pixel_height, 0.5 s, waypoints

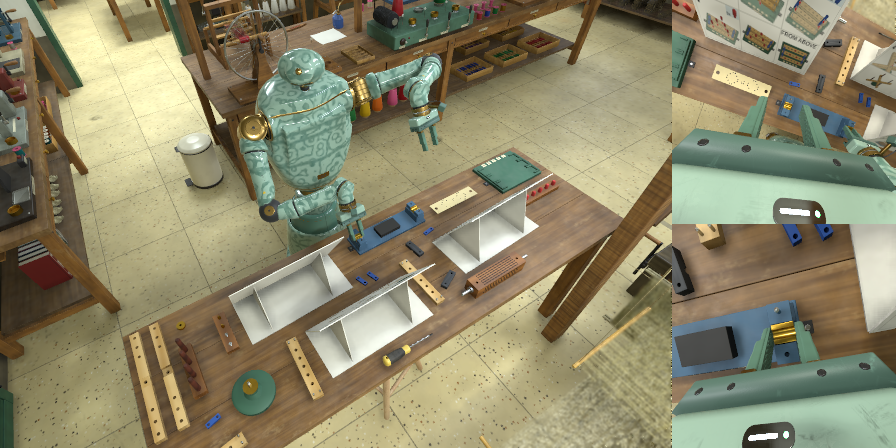R 17 1217 1025, 24 89 -39, -85 1 -52, 30. L 304 921 1210, 28 88 -37, -77 -2 -64, 46. Base. Camera 1279, -4 74 67, 100 6 0

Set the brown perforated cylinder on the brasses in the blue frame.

R356232075501502501508 L429144358
